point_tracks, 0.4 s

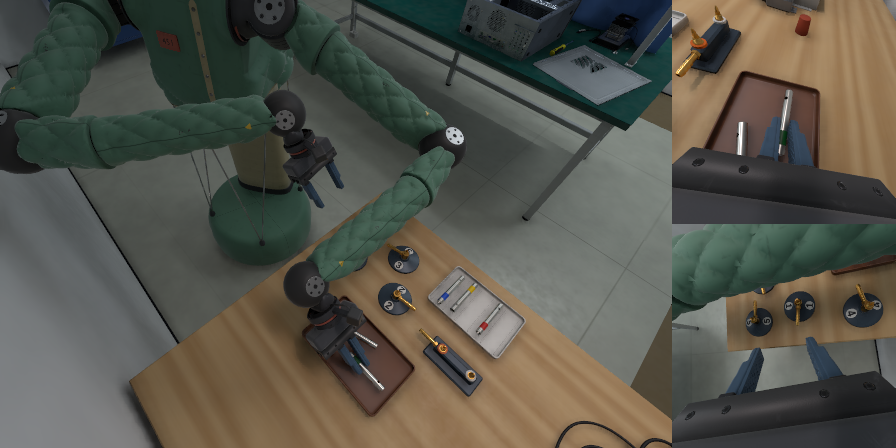R -17 -72 765, 42 70 58, -65 68 -34, 60. L 49 288 671, 51 83 23, -72 55 -41, 12. Camera 735, 2 -57 -82
0: (303.8, 149.9, 0.694)
1: (338.9, 181.4, 0.778)
2: (316.6, 203.3, 0.751)
10: (329.0, 318.2, 0.644)
11: (353.4, 368.4, 0.665)
12: (364.2, 357.1, 0.678)

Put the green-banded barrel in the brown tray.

0: (303.8, 149.9, 0.695)
1: (338.9, 181.4, 0.778)
2: (316.6, 203.3, 0.751)
10: (329.0, 318.2, 0.645)
11: (347.7, 374.4, 0.658)
12: (369.5, 351.4, 0.685)
